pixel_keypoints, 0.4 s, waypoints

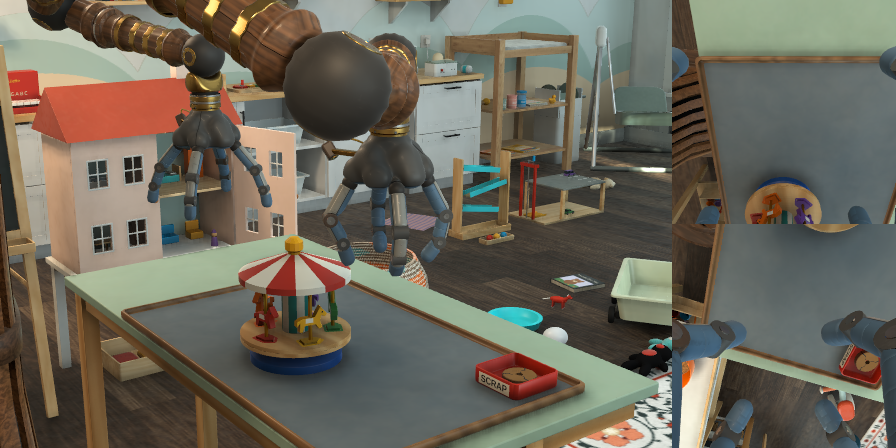R 78 42 1434, 1 97 26, 99 -4 14, 100, tips 0 -60 179, 60 0 179, 0 60 179, -60 0 179. L -251 -50 1901, 0 97 26, 18 -26 95, 195, tips 0 117 175, 117 0 175, 0 -117 175, -117 0 175. Camera 679, -1 -97 -26

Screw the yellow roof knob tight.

done
